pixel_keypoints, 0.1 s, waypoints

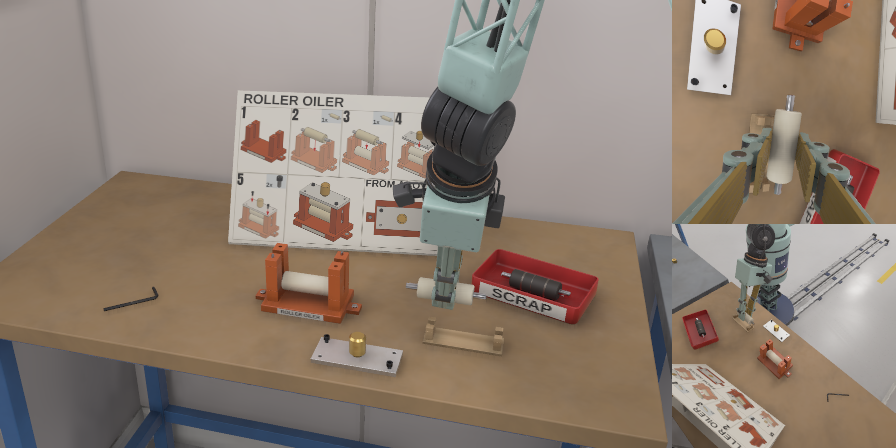R 169 94 1165, 3 64 76, 25 -75 62, 31. Camera 721, 0 -89 -46

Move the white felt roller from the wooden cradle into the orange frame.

R602498505595582511597568495
